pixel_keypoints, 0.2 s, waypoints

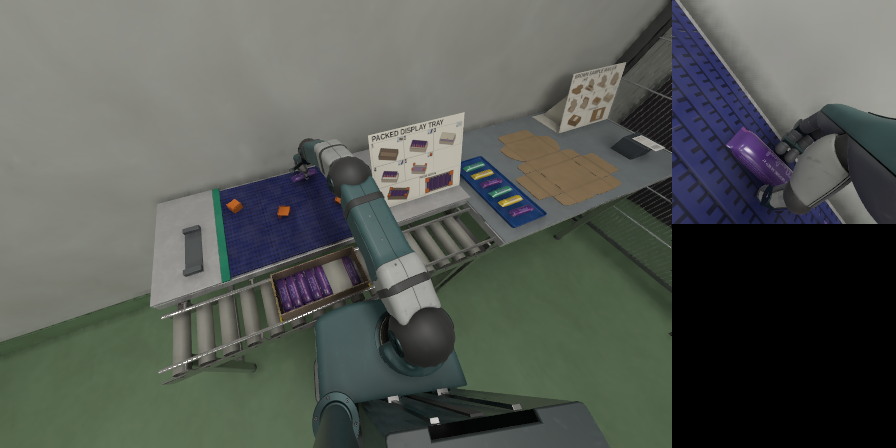R -147 -233 1030, 9 52 85, -51 -71 49, 41, tips 15 19 124, 21 74 125, 4 74 125. Base. Head -7 56. Camera 1607, 0 -56 -83

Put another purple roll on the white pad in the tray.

R461394507469429510465420503t500503500i500496500m500495500 B500500500
